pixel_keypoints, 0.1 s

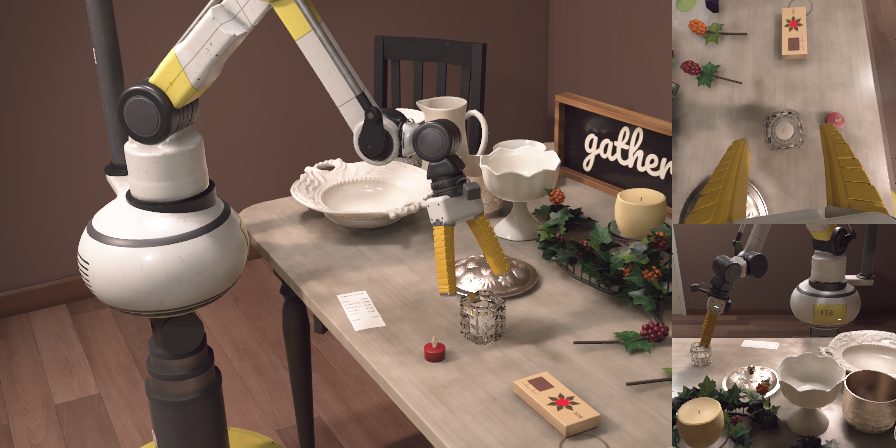R 244 106 1701, 27 96 7, -83 27 -49, 98. Camera 867, -7 -92 -39

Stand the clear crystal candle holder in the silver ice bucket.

R623508501665592500617621502
